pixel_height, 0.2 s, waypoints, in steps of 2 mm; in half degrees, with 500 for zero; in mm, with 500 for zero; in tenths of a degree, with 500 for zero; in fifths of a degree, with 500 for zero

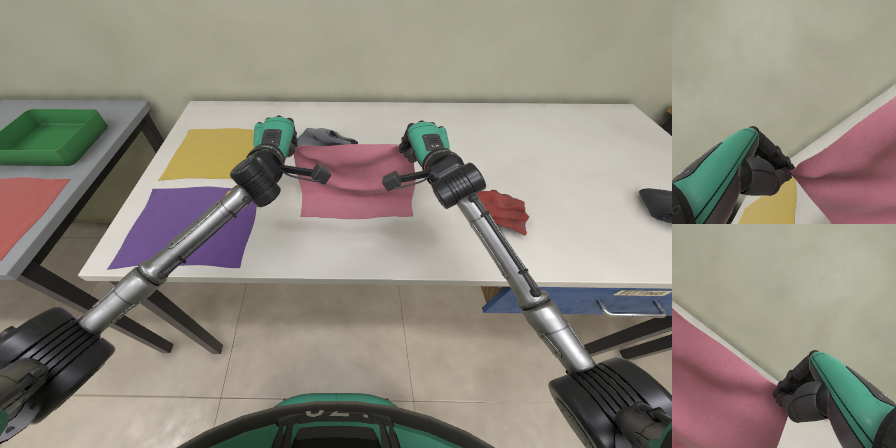R 160 401 525, -7 77 63, -8 -64 77, 0, tips 14 46 122, 22 49 125, 3 51 126, -13 47 121, -27 49 110. L -101 391 527, 3 77 64, -3 64 -77, 0, tips 14 -46 123, 22 -51 126, 5 -46 124, -12 -47 122, -27 -49 109. Base. Head 0 49. Camera 1360, 0 79 61, 100 0 0

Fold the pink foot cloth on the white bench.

R404150478500500500500t506532481i497479489m502488493r500500500l500500500 L291145483500500500500t506466480i497523488m500508495r500500500l500500500 B500500500
